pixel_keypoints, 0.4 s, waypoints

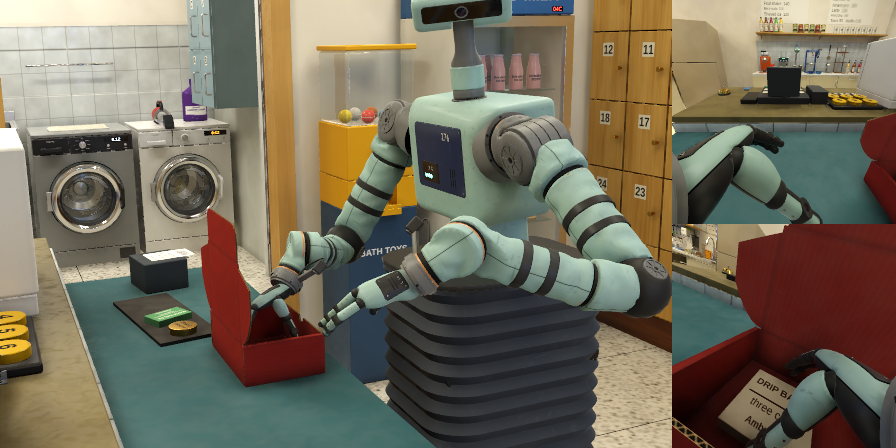R -124 221 1562, 14 96 -26, -92 3 -38, 81, tips 13 -13 102, 18 92 103, 4 93 104. L 22 141 1266, -45 59 67, 75 -16 65, 81, tips 13 10 103, 18 -89 104, 3 -90 105. Base. Camera 588, -2 -98 -21

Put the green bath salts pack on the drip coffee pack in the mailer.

R421529515450617511404621517t500511502i500488502m500489501 L553573500t500500500i500500500m500500500
